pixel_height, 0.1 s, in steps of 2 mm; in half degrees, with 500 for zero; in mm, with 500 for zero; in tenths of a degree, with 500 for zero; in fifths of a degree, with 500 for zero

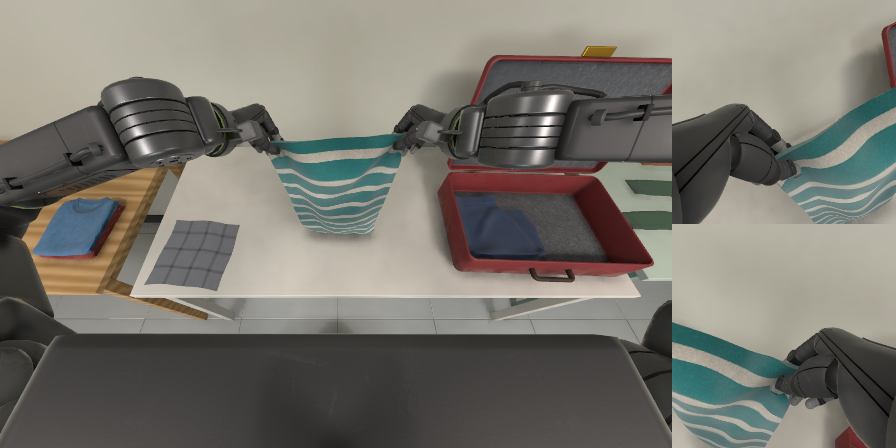R 103 296 324, -42 89 16, 1 -18 98, 0, tips 13 39 105, 20 47 107, 1 45 107, -11 38 102, -23 40 92. L -102 298 326, 38 91 16, -1 17 -99, 0, tips 13 -31 106, 18 -42 106, 3 -45 107, -11 -38 102, -24 -40 92. Base. Head 0 60. Camera 1574, 0 87 50, 100 0 0

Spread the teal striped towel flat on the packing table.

R393147639500500500500t503530484i496481491m502489495r500499499l500500500 L278147638500500500500t504469485i498515493m501510495r500500500l500500500 B443501499 E500500
